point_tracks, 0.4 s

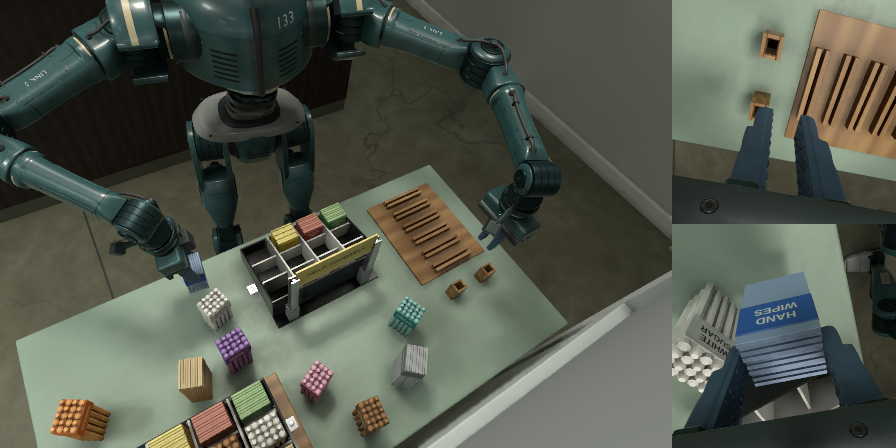R -313 90 893, 12 46 88, -39 -80 47, 52. L 332 34 901, -10 54 83, -51 -75 42, 18. Base. Camera 957, 10 -54 -83
0: (162.6, 241.2, 0.787)
1: (193.4, 278.9, 0.876)
2: (186.0, 250.8, 0.910)
10: (513.2, 207.1, 0.801)
11: (481.9, 232.2, 0.909)
12: (493.5, 245.5, 0.893)
base: (0.000, 0.000, 0.000)

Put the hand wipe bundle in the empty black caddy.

0: (179.2, 227.5, 0.795)
1: (203.1, 269.5, 0.879)
2: (205.4, 242.0, 0.915)
10: (513.3, 207.3, 0.801)
11: (481.9, 232.3, 0.909)
12: (493.5, 245.6, 0.893)
